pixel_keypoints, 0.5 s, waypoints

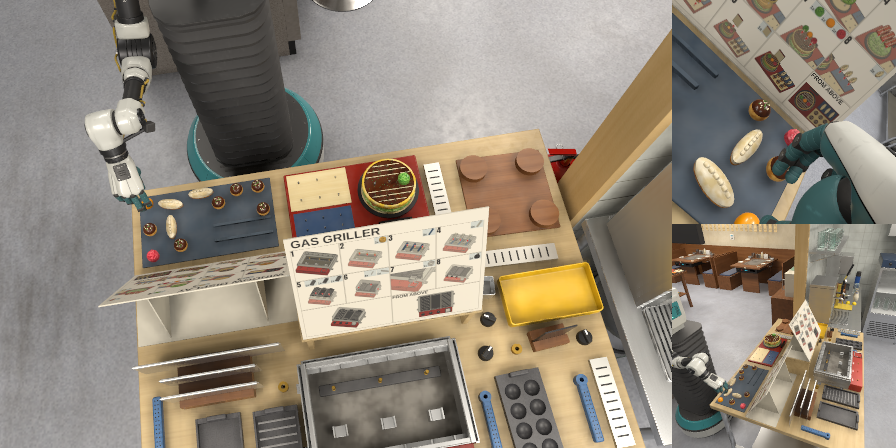R -511 -76 1598, 2 37 93, 32 88 -36, 38, tips 15 21 124, 24 73 125, 6 74 125, -10 40 66, -21 39 60. Base. Camera 1538, -2 -37 -93

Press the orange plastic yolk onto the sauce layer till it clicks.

R285424519298442516303464518t500500500m500500500r500500500l500500500 B500500500
